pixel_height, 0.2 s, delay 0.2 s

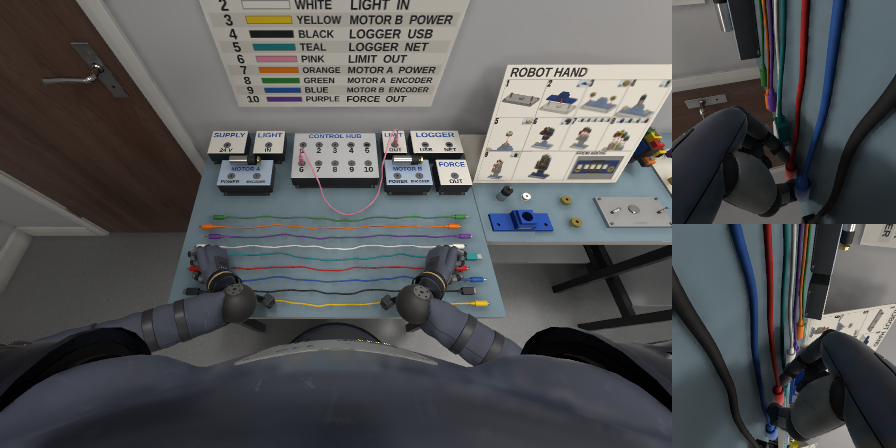R 300 657 211, 82 58 2, -1 -3 100, 10, tips 14 29 124, 15 65 125, 6 43 74, -10 40 66, -21 39 60. L -340 655 211, -82 57 2, 1 4 -100, 9, tips 13 -29 124, 15 -64 125, 7 -43 74, -10 -41 66, -21 -39 59. Base. Head 0 63. Camera 667, 0 89 45, 100 0 0

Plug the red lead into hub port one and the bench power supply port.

R456267010500500500498t503503501i500497500m500500500r500500499l500500500 L198268009499500500499t503498500i500502500m500500500r500500500l501500499 B500500500
